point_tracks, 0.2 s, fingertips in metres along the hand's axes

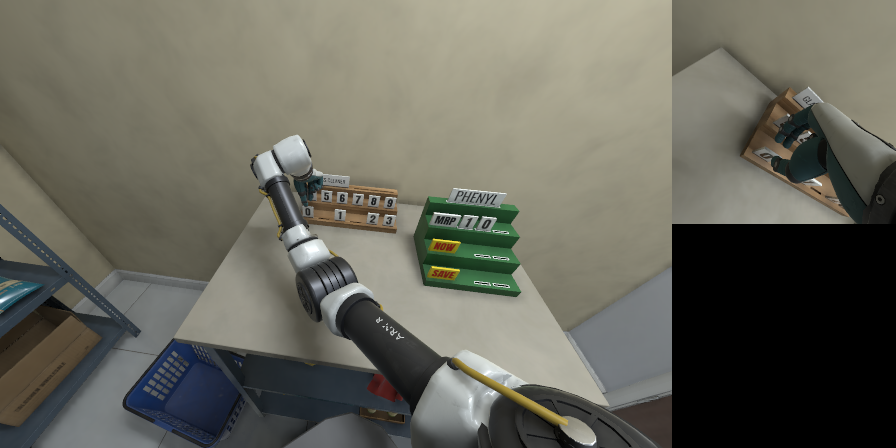R -94 -78 734, 4 77 64, 11 -64 76, 18, tips 15 30 124, 24 63 125, 7 63 125, -10 40 66, -21 39 60. Base. Head -28 35. Camera 513, 5 -76 -65
0: (300.7, 163.9, 0.657)
1: (304.4, 202.2, 0.719)
2: (306.9, 195.6, 0.748)
3 thumb: (0.015, 0.030, 0.124)
4 index: (0.024, 0.063, 0.125)
5 middle: (0.007, 0.063, 0.125)
6 ring: (-0.010, 0.040, 0.066)
7 little: (-0.021, 0.039, 0.060)
base: (0.000, 0.000, 0.000)
head: (-0.492, 0.615)

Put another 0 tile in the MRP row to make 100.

0: (301.3, 172.1, 0.673)
1: (305.1, 207.9, 0.739)
2: (306.9, 202.8, 0.761)
3 thumb: (0.015, 0.035, 0.124)
4 index: (0.024, 0.058, 0.125)
5 middle: (0.007, 0.058, 0.125)
